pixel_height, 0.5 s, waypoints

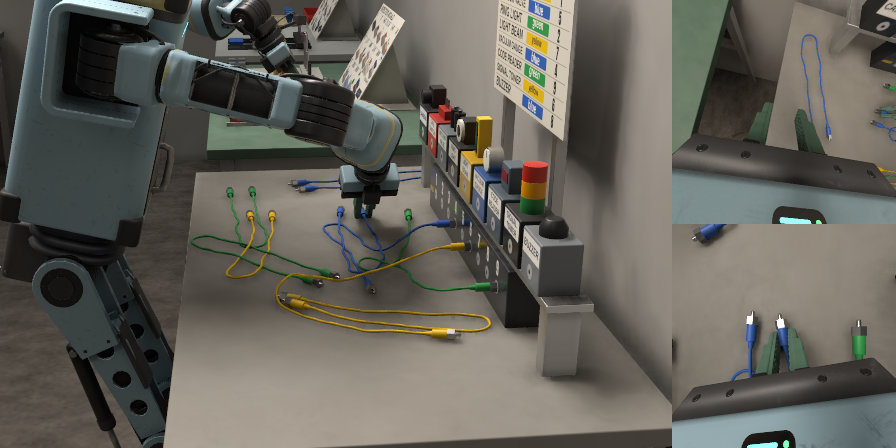R 55 634 1862, -9 83 54, 99 0 17, 13. L -72 453 2202, 56 82 6, 10 0 -99, 33. Base. Camera 649, 0 33 94, 100 0 0

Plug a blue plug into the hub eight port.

R365184074501500499487 L304088196 B500500500
